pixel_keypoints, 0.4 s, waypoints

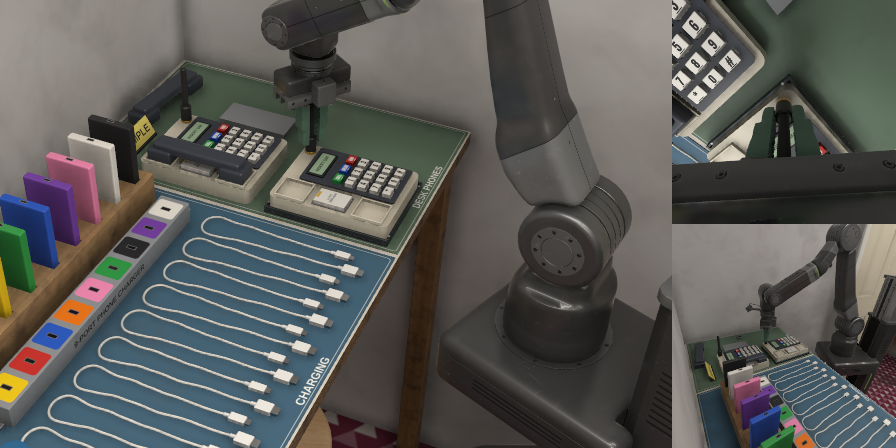R -39 -141 1688, -3 78 63, 85 -31 42, 16. Base. Camera 1013, 3 -78 -63

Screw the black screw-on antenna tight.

R476264500465360507483368493 B500500500
